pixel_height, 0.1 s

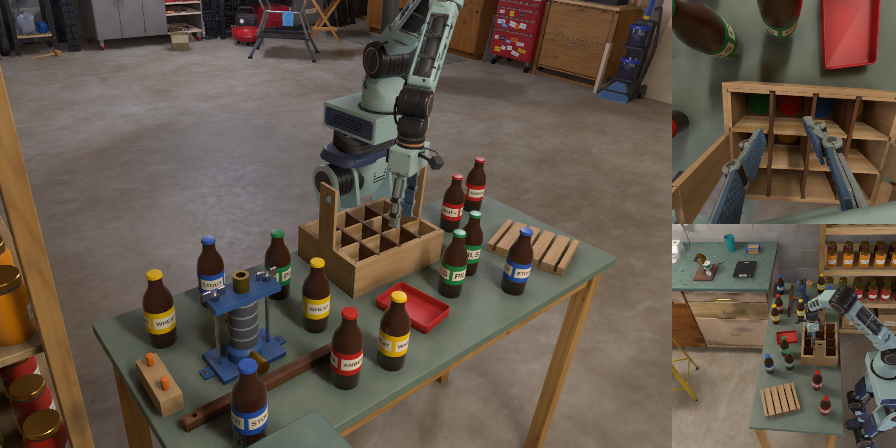R 191 640 1199, 0 100 1, -55 0 -84, 58. Base. Camera 779, 2 49 87, 100 -5 0

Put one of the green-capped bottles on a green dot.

R406213150500482500500 B500500500
